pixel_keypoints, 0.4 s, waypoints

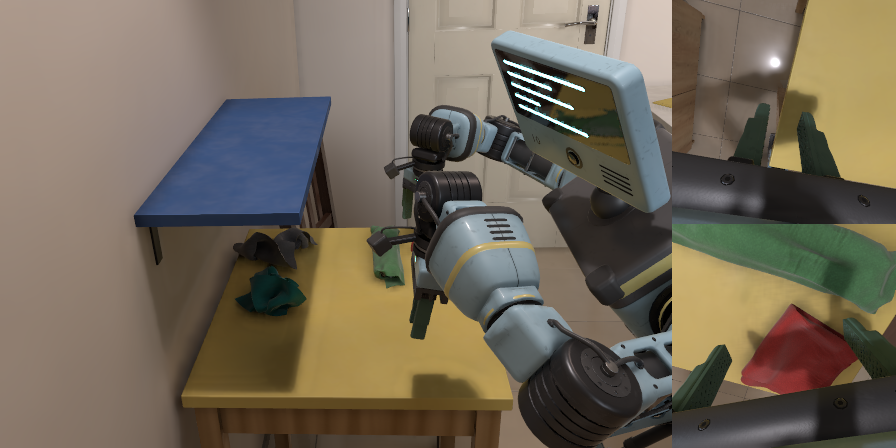R 192 -1 1450, -3 90 43, -50 -39 78, 108. L 122 148 976, -14 89 44, 6 -43 90, 28. Base. Camera 715, -5 -90 -44

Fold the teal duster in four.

R567421440562520439545480445 L597542500 B500500500
